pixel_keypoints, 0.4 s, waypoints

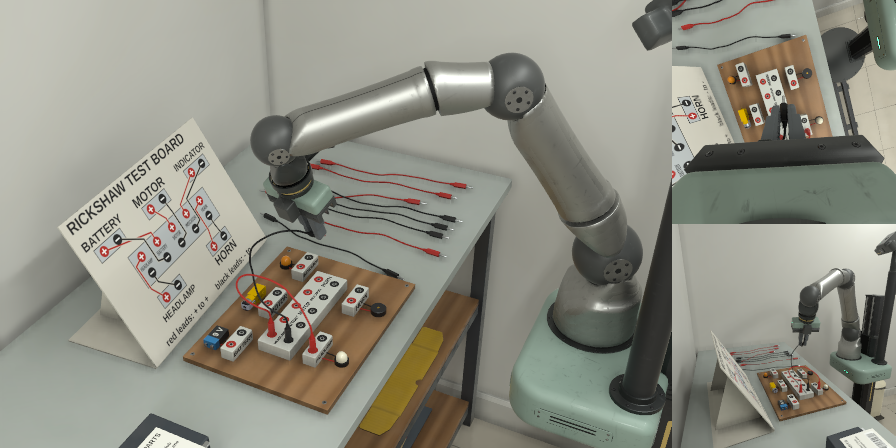R -36 9 1455, 25 60 76, 77 35 -53, 10. Camera 1048, -2 -83 -56

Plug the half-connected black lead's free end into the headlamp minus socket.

R449454454454538444463545447
